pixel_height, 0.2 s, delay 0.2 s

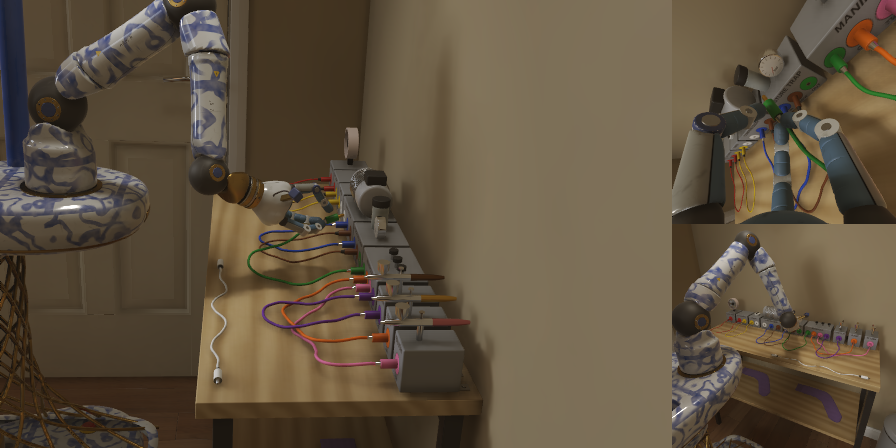R 0 553 1482, 81 45 37, -42 89 -15, 14, tips 0 -32 146, 6 1 144, -8 1 144. Base. Camera 660, 2 35 94, 100 -6 0

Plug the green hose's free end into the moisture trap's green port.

R321245058493527518510i479498487m521496487 B500500500
